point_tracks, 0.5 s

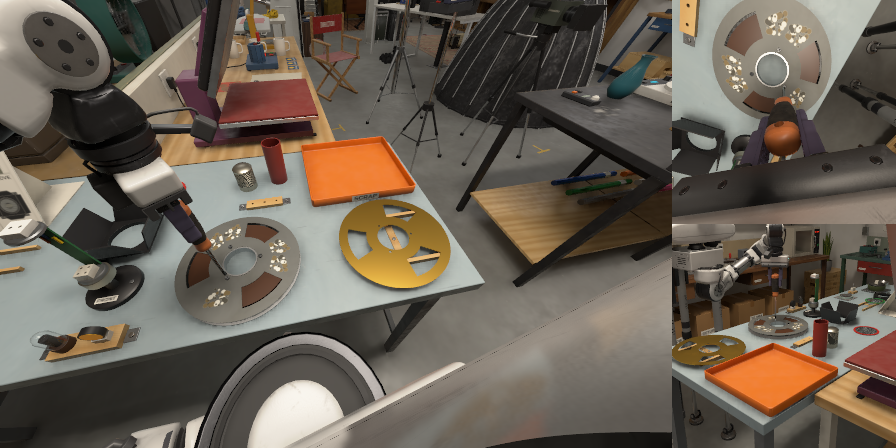R -231 4 342, -1 65 76, 73 53 -44, 31. Base. Camera 454, 0 -65 -76
0: (130.3, 156.9, 0.251)
1: (177.2, 216.7, 0.354)
2: (191.7, 234.6, 0.331)
base: (0.000, 0.000, 0.000)

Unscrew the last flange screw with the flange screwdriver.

0: (130.6, 156.4, 0.252)
1: (194.1, 214.9, 0.357)
2: (174.6, 234.8, 0.331)
